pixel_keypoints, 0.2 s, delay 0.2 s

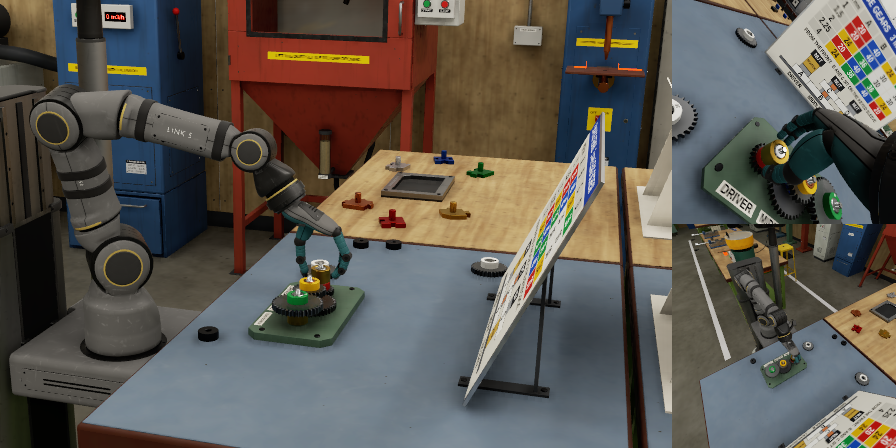R -24 71 1494, -1 96 29, 96 9 -25, 40, tips 13 13 104, 20 66 105, 5 66 105. Base. Camera 558, 1 -96 -29

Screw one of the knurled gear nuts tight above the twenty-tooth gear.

R488421505468527504507532505t500498500i500502500m500502500 B500500500
